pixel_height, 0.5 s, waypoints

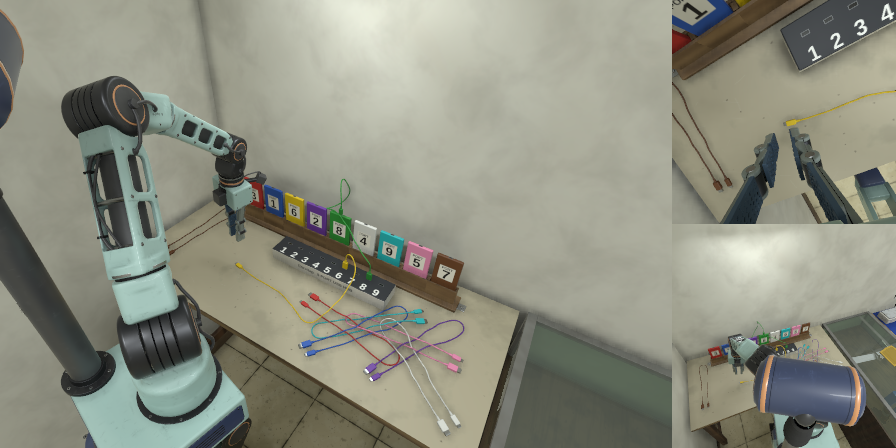R -264 732 874, -7 100 6, 72 9 -69, 20. Base. Camera 865, 2 62 78, 100 -3 0

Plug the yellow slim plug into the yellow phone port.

R239238116509559529500
